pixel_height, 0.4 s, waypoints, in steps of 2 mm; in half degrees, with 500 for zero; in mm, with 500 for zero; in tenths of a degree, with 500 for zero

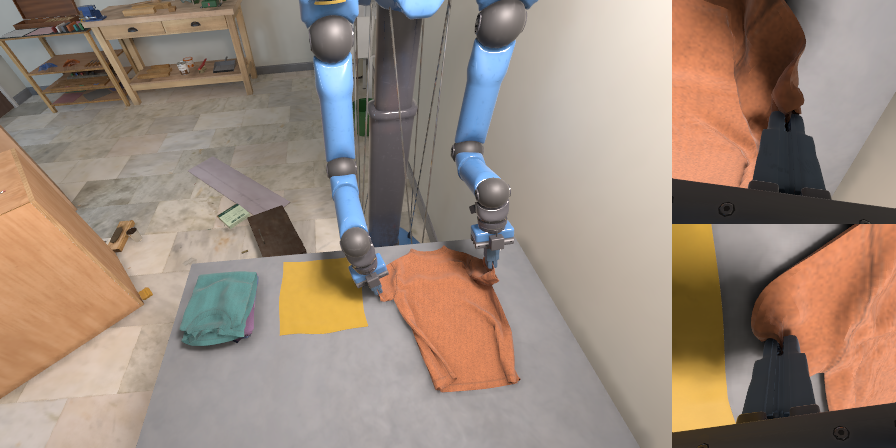R 70 817 486, 26 96 -2, 93 -25 29, 3. L 392 748 518, 18 95 -26, 98 -19 0, 3. Base. Camera 1643, -5 73 68, 100 6 0

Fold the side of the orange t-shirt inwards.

R376288413500501489498 L471260454494488487497 B499500500
